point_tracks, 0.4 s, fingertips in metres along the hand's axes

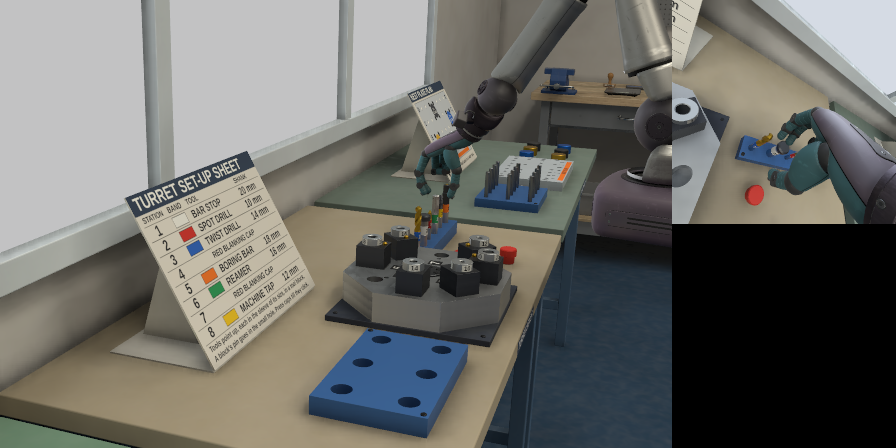R 215 -71 1789, -1 96 27, -82 -17 55, 44, tips 15 17 124, 24 76 125, 6 76 125, -10 40 66, -22 39 59. Base. Camera 590, 2 -96 -27
0: (439.9, 132.9, 1.756)
1: (450.6, 191.5, 1.772)
2: (423.9, 187.1, 1.807)
3 thumb: (0.015, 0.017, 0.124)
4 index: (0.024, 0.076, 0.125)
5 middle: (0.006, 0.076, 0.125)
6 ring: (-0.010, 0.040, 0.066)
7 little: (-0.022, 0.039, 0.059)
base: (0.000, 0.000, 0.000)

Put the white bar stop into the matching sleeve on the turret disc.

0: (427.6, 145.5, 1.822)
1: (438.2, 201.7, 1.839)
2: (411.6, 197.6, 1.870)
6 ring: (-0.010, 0.040, 0.065)
7 little: (-0.021, 0.039, 0.060)
